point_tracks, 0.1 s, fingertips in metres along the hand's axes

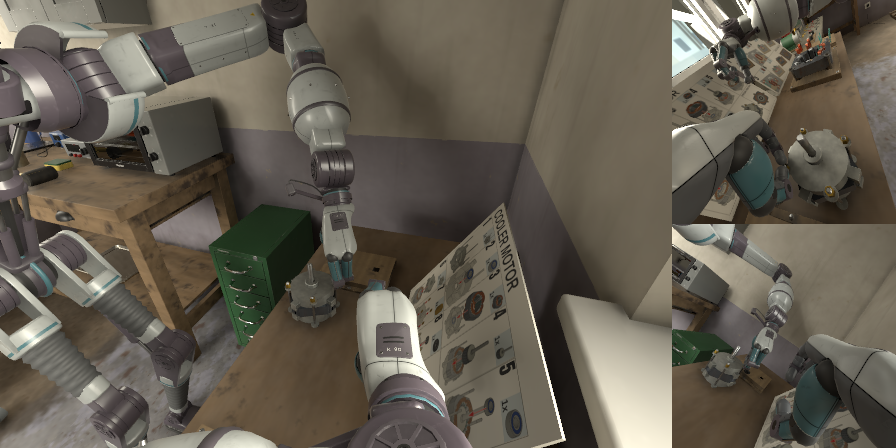R 61 163 437, 11 42 90, 7 -91 41, 19, tips 24 31 133, 25 86 135, 8 54 93. L 4 127 689, 4 86 51, -20 -49 85, 0, tips 24 -45 133, 28 -69 136, 9 -55 80. Base. Camera 535, -4 -86 -51
0: (380.1, 327.3, 0.329)
1: (377.7, 351.5, 0.429)
2: (378.0, 322.5, 0.446)
3 thumb: (0.024, 0.031, 0.133)
4 index: (0.025, 0.086, 0.135)
5 middle: (0.008, 0.054, 0.093)
10: (334.4, 234.4, 0.628)
11: (335.8, 276.3, 0.697)
12: (337.6, 282.1, 0.680)
13 thumb: (0.024, -0.045, 0.133)
14 index: (0.028, -0.069, 0.136)
15 middle: (0.009, -0.055, 0.080)
base: (0.000, 0.000, 0.000)

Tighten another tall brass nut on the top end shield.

0: (380.3, 327.5, 0.330)
1: (377.7, 351.7, 0.430)
2: (378.1, 322.7, 0.446)
3 thumb: (0.024, 0.030, 0.133)
5 middle: (0.008, 0.055, 0.093)
10: (335.2, 234.8, 0.628)
11: (336.4, 276.7, 0.698)
12: (337.5, 282.5, 0.681)
13 thumb: (0.025, -0.053, 0.130)
14 index: (0.029, -0.062, 0.132)
15 middle: (0.009, -0.056, 0.080)
